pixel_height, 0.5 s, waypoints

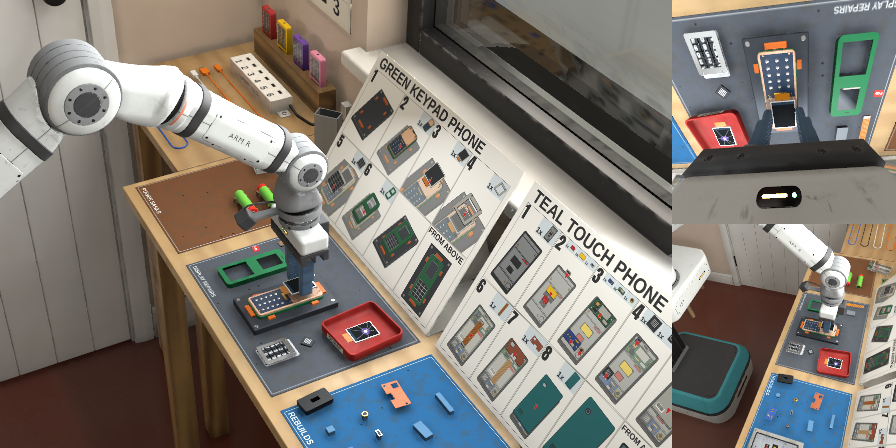R -48 1090 1291, -1 100 -1, -46 0 89, 33. Camera 1133, 1 60 80, 100 -1 0

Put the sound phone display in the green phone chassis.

R300280041500500500493
